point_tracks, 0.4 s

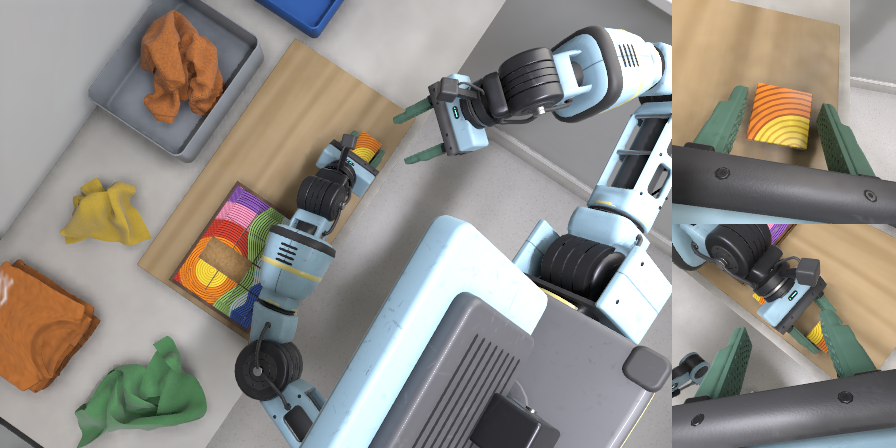R 119 -141 758, -68 23 70, -26 -96 6, 60. L 64 -165 971, 43 -57 70, 81 59 -2, 60. Base. Camera 993, 1 -6 -100
0: (471.1, 108.5, 0.675)
1: (413.2, 160.8, 0.756)
2: (400.2, 114.8, 0.761)
10: (341.0, 173.2, 0.887)
11: (380.2, 156.6, 0.971)
12: (349.7, 134.5, 0.972)
base: (0.000, 0.000, 0.000)

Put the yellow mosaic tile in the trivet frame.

0: (471.0, 108.7, 0.675)
1: (413.2, 160.9, 0.756)
2: (400.2, 115.0, 0.761)
10: (340.9, 173.3, 0.887)
11: (377.4, 154.6, 0.971)
12: (352.6, 136.6, 0.972)
